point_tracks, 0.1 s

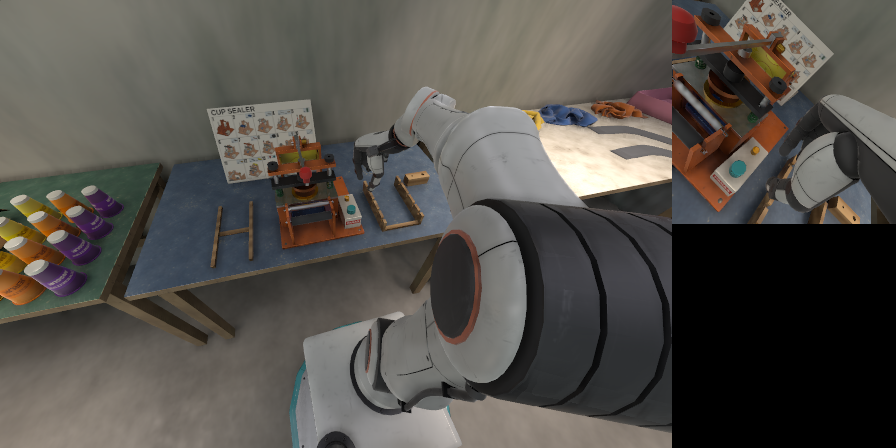R 94 -138 709, -2 62 78, -48 -69 54, 21, tips 21 37 177, 22 97 178, 9 61 105, -14 57 93, -30 56 84. Base. Head -15 50. Camera 658, 0 -64 -77
0: (369.9, 145.6, 0.615)
1: (368.3, 183.3, 0.698)
2: (361.1, 175.6, 0.721)
3: (0.021, 0.037, 0.177)
4: (0.022, 0.097, 0.178)
5: (0.009, 0.061, 0.105)
6: (-0.014, 0.057, 0.093)
7: (-0.030, 0.056, 0.084)
base: (0.000, 0.000, 0.000)
head: (-0.261, 0.874)

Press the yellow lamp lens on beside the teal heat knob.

done
